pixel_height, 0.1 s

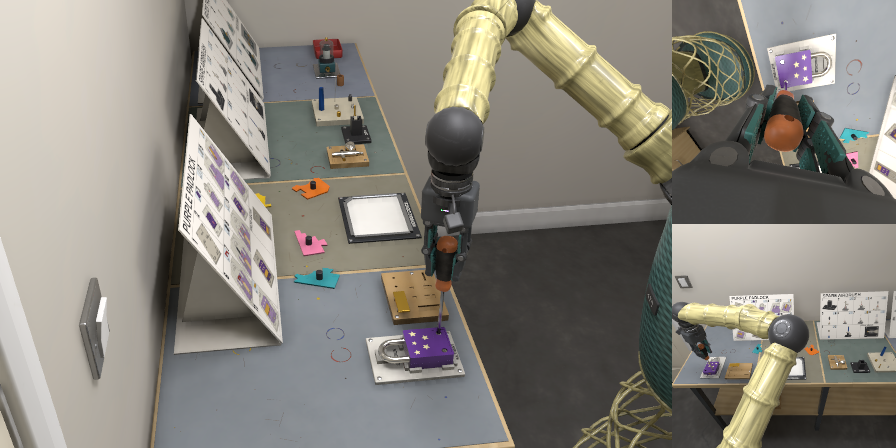R 175 740 984, 2 100 1, -94 1 35, 30. Base. Camera 930, 0 56 83, 100 1 0

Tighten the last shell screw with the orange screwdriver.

R446262188501554499491 B500500500
